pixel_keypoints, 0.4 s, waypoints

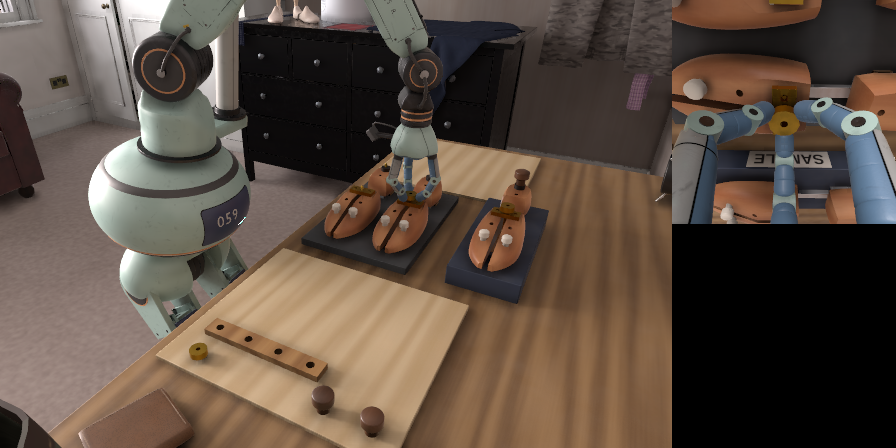R 155 -64 1015, 1 87 49, 85 -27 46, 21, tips 0 -18 146, 16 9 146, -16 10 146. Base. Camera 538, 0 -87 -49

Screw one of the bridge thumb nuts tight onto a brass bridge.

R577369500567451513580453486t500507497i490494495m509493495 B500500500
